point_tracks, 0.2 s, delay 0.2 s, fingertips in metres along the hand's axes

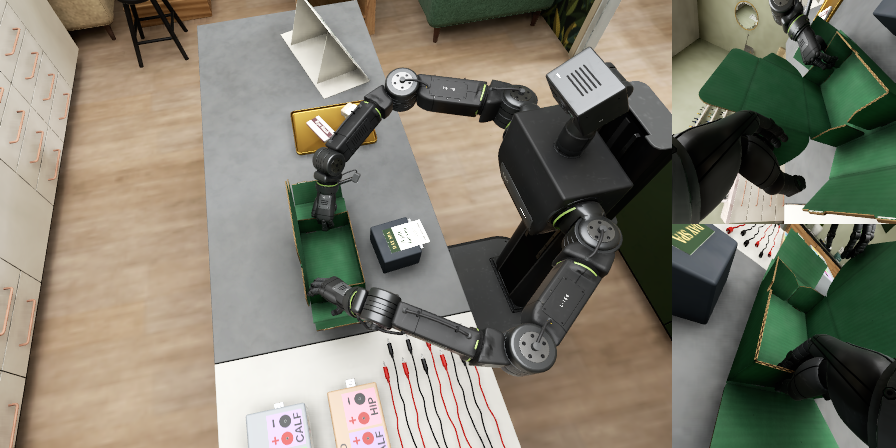R -17 -3 1298, 6 46 89, -21 88 -44, 0, tips 9 36 104, 19 41 104, 5 49 106, -9 37 47, -18 34 41. L -21 184 1043, -38 54 76, 56 78 -28, 50, tips 13 -8 104, 18 -71 105, 3 -71 105, -10 -71 102, -23 -73 92. Base. Camera 1156, -4 -50 -86
0: (326.2, 202.0, 1.191)
1: (330.1, 219.2, 1.302)
2: (328.7, 225.1, 1.294)
3 thumb: (0.009, 0.036, 0.104)
4 index: (0.019, 0.041, 0.104)
5 middle: (0.005, 0.049, 0.106)
6 ring: (-0.009, 0.037, 0.047)
7 little: (-0.018, 0.034, 0.041)
10: (346.1, 277.9, 0.952)
11: (334.4, 312.2, 1.033)
12: (318.3, 288.0, 1.052)
13 thumb: (0.013, -0.008, 0.104)
14 index: (0.018, -0.071, 0.105)
15 middle: (0.003, -0.071, 0.105)
16 ring: (-0.010, -0.071, 0.102)
17 little: (-0.023, -0.073, 0.092)
base: (0.000, 0.000, 0.000)

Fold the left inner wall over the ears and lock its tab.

0: (325.2, 204.1, 1.203)
1: (330.5, 220.6, 1.314)
2: (329.1, 226.5, 1.306)
3 thumb: (0.019, 0.072, 0.080)
4 index: (0.016, 0.027, 0.096)
5 middle: (0.004, 0.030, 0.095)
7 little: (-0.018, 0.035, 0.042)
10: (364.5, 291.9, 0.928)
11: (351.8, 317.0, 1.026)
12: (337.1, 290.9, 1.038)
13 thumb: (0.013, -0.009, 0.104)
17 little: (-0.024, -0.073, 0.092)
